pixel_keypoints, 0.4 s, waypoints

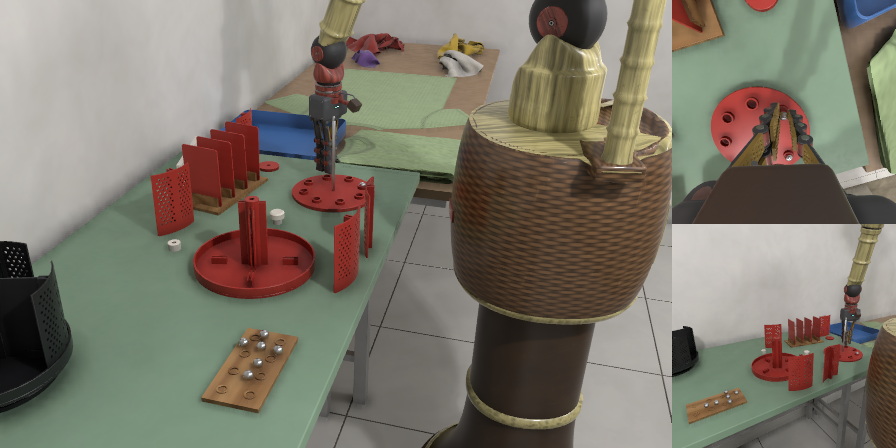R -20 -150 1697, -1 89 46, 60 -36 71, 14. Base. Camera 699, 1 -89 -46

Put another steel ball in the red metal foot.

R490340499487411501494407498 B500500500
